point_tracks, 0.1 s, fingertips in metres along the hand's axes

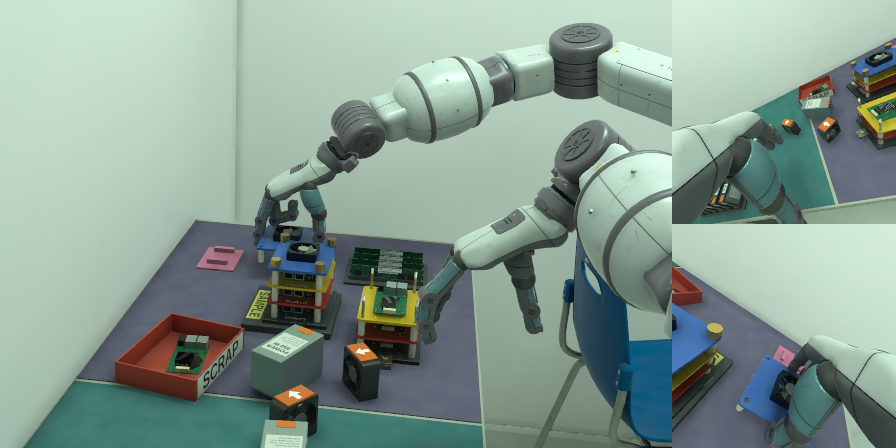R -89 30 1666, -6 93 36, -99 -10 9, 60, tips 22 6 153, 22 116 156, 9 56 78. L 187 127 1129, -5 93 36, 99 0 16, 119, tips 22 14 152, 30 -130 154, 6 -130 154. Camera 695, 5 -93 -36
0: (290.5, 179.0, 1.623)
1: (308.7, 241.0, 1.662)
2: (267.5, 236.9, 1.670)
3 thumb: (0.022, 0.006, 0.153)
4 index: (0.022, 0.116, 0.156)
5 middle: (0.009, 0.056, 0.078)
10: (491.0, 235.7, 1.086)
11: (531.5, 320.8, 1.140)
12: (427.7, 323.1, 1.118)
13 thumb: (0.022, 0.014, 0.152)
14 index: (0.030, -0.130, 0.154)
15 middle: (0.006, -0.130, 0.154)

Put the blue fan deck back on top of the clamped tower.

0: (291.0, 165.1, 1.613)
1: (305.3, 227.3, 1.653)
2: (271.9, 224.1, 1.659)
3 thumb: (0.023, 0.034, 0.152)
4 index: (0.023, 0.090, 0.157)
5 middle: (0.009, 0.056, 0.079)
10: (491.1, 235.7, 1.086)
11: (531.5, 320.8, 1.140)
12: (427.7, 323.1, 1.118)
